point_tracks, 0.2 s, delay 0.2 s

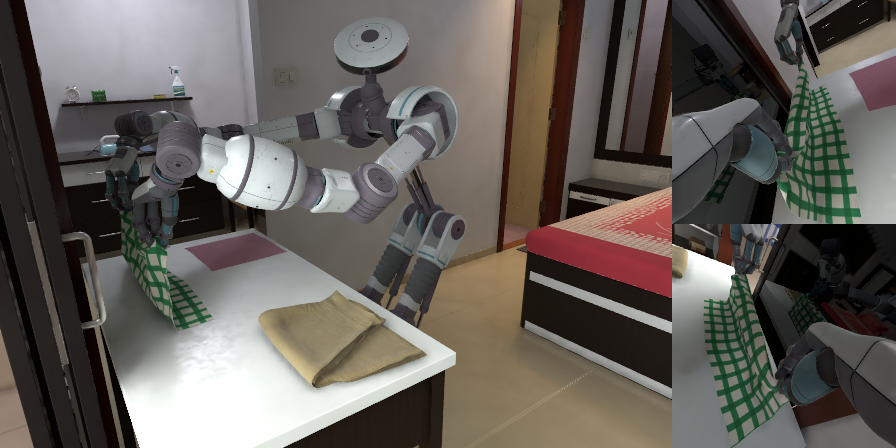R -608 -58 1363, 2 97 24, -16 24 -96, 0, tips 21 53 151, 31 68 154, 6 68 153. L -393 35 1042, -4 94 35, 84 22 -49, 0, tips 23 -51 151, 31 -70 154, 6 -67 152. Base. Camera 1394, -3 -95 -30
0: (121.0, 161.9, 1.335)
1: (128.4, 202.5, 1.373)
2: (124.4, 203.8, 1.353)
3: (0.021, 0.053, 0.151)
4: (0.031, 0.068, 0.154)
5: (0.006, 0.068, 0.153)
10: (153.7, 187.0, 1.001)
11: (161.8, 239.9, 1.037)
12: (155.9, 237.8, 1.047)
13: (0.023, -0.051, 0.151)
14: (0.031, -0.070, 0.154)
15: (0.006, -0.067, 0.152)
base: (0.000, 0.000, 0.000)

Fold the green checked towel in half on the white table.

0: (114.4, 170.5, 1.331)
1: (121.8, 211.0, 1.369)
2: (117.6, 212.4, 1.349)
3: (0.025, 0.081, 0.138)
4: (0.029, 0.049, 0.145)
5: (0.006, 0.059, 0.149)
10: (144.2, 198.4, 0.996)
11: (152.6, 251.2, 1.032)
12: (146.8, 249.0, 1.042)
13: (0.024, -0.068, 0.144)
14: (0.029, -0.058, 0.149)
15: (0.007, -0.066, 0.151)
